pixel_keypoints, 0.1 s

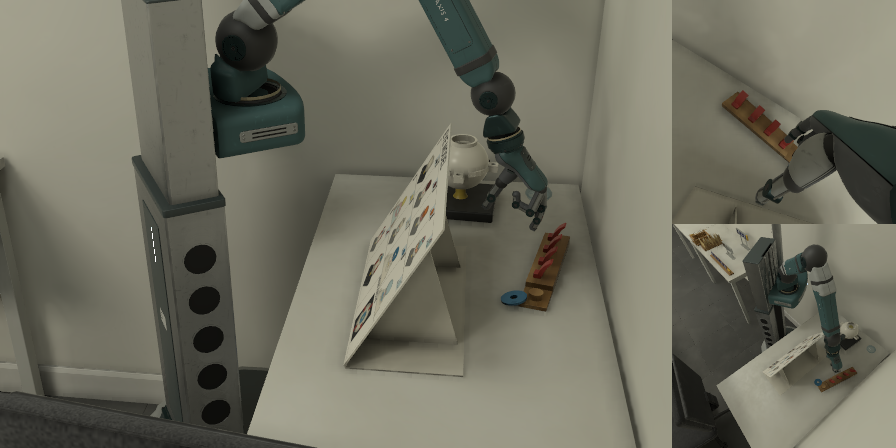R 321 -20 1641, -27 78 56, 88 43 -18, 52, tips 15 2 126, 14 95 125, 6 44 74. Base. Camera 887, -2 -88 -47

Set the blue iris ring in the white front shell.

R693429478645484486684522482t500490498i501506501m500500500 B500500500
